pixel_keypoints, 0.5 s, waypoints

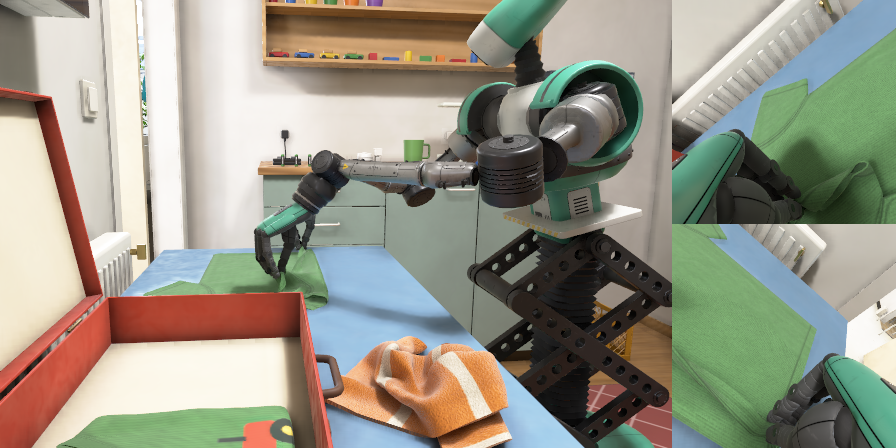R -92 52 1329, 0 99 17, -99 2 -13, 0, tips 16 38 125, 22 52 126, 6 50 125, -12 47 122, -28 49 109. L -116 89 1008, -1 99 16, 99 -1 13, 0, tips 16 -39 126, 22 -52 126, 4 -48 126, -12 -47 122, -27 -49 109. Base. Camera 304, 1 -99 -17

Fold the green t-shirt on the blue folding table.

R462460500t505542476i496475488m499488494r500500500l500501500 L436480501442571501431572501t505457475i497525488m501512493r500499500l500500500 B500500500
